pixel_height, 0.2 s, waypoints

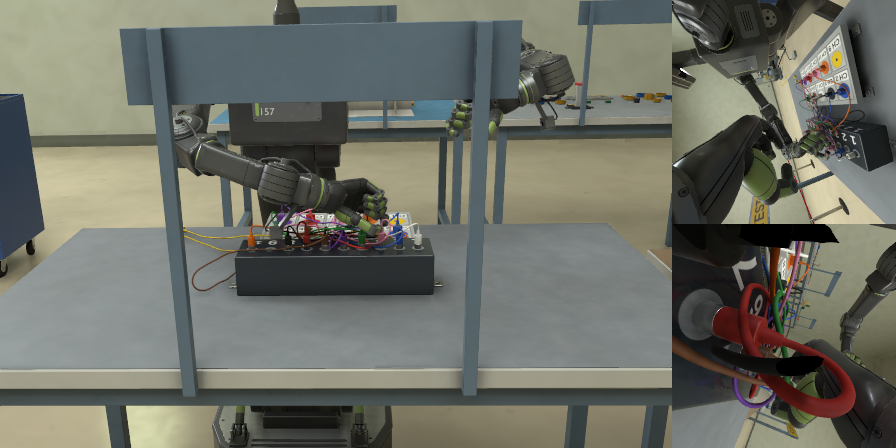R 86 409 1233, 84 45 -32, 36 -1 93, 10, tips 18 29 107, 17 65 108, 6 43 74, -10 40 66, -22 39 59. L 237 259 1327, -58 49 -65, 75 0 -67, 13, tips 18 -27 106, 17 -67 108, 6 -43 74, -10 -40 66, -22 -39 59. Base. Camera 530, -1 31 95, 100 2 0

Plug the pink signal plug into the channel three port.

R386227120500500500494t500504500i501495500m500500500r500500500l500500499 L460136271500501500499t500500500i500499500m500500499r500500499l500500500 B500499500
